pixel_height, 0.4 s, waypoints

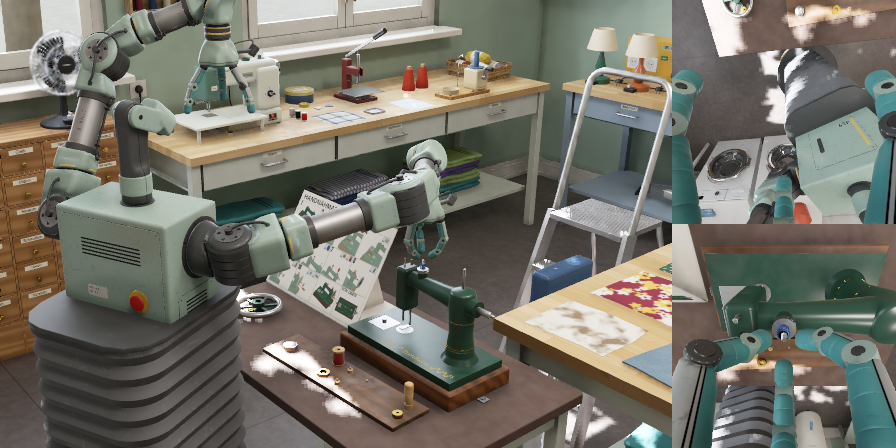R 213 851 1995, 0 100 1, 14 1 -99, 25, tips 0 -21 146, 18 10 147, -18 10 146. L -266 486 2012, 0 100 0, 89 0 -46, 142, tips 0 82 147, 71 -41 147, -71 -41 147. Base. Camera 1150, 0 36 93, 100 0 0

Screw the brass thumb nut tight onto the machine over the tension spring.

R423250301500500500504t500497501i503502501m497502501 L220103664 B500499500
